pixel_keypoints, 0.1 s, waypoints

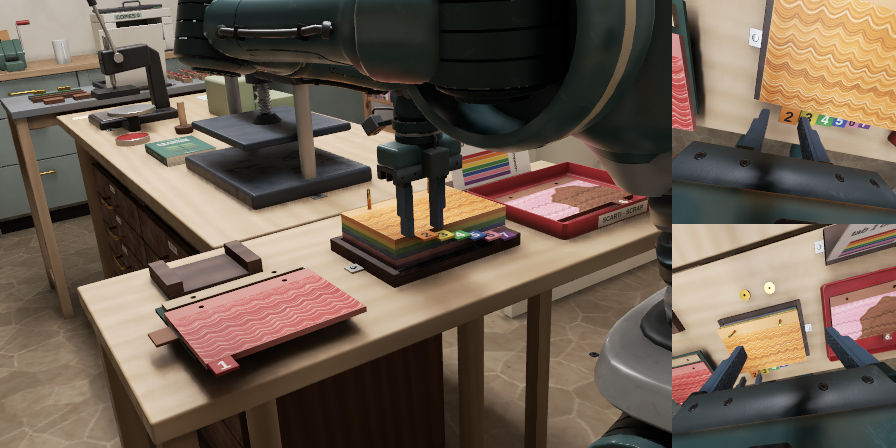R 153 -191 1095, 7 93 36, 87 -24 44, 110. L 121 -1 948, 8 93 35, 86 -24 45, 40. Base. Camera 423, -8 -93 -35

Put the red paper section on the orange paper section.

R590211500559334500623314500 L561372464582492467547508466 B500500499
